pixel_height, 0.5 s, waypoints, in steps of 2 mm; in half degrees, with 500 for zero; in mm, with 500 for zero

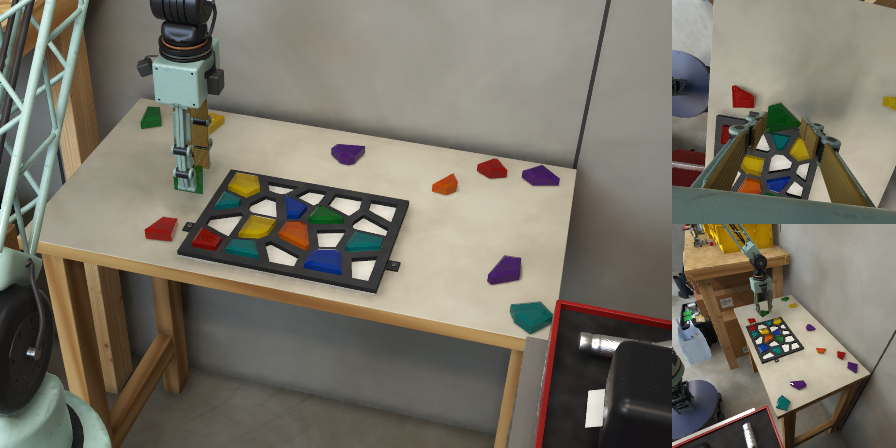R -239 998 1497, -1 100 2, 22 -1 97, 65. Camera 1935, 1 60 80, 100 -2 0

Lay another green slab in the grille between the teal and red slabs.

R225198457497547499487
